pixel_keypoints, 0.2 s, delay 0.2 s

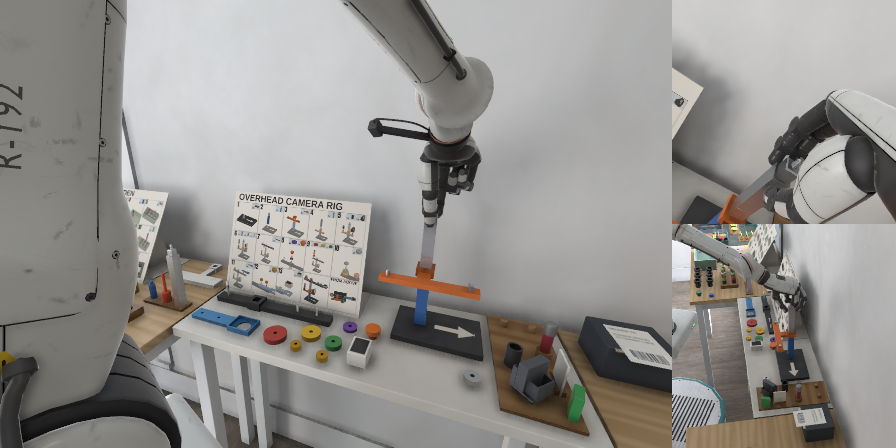R 208 -25 651, 7 87 48, 37 -47 80, 25, tips 21 42 176, 34 88 178, 9 89 178, -15 61 79, -31 60 72. Camera 481, 1 -95 -31

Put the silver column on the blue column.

R602380483595472473598455496t500493500i500511500m500509500r500497509l501497509
